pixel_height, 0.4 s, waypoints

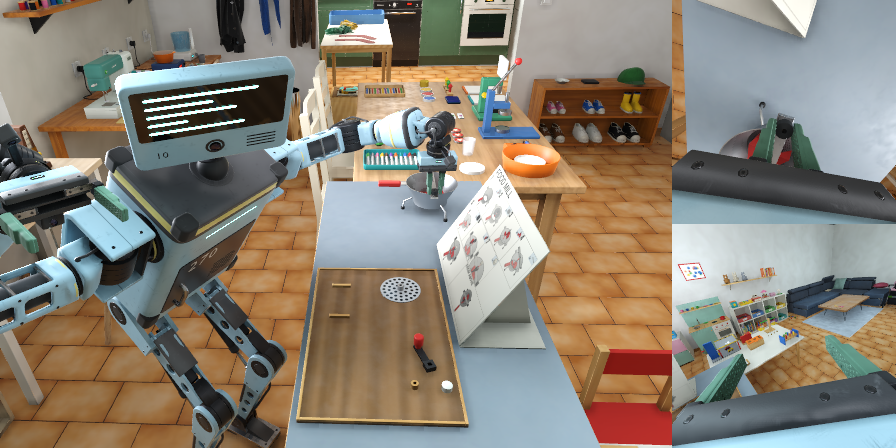R -352 330 564, 75 17 -64, -63 -9 -77, 110. L 287 700 1369, 0 100 1, -100 0 -1, 22. Base. Camera 823, -1 51 86, 100 3 0

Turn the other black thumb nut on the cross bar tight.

R077225492 L434189122500602501495 B500500500
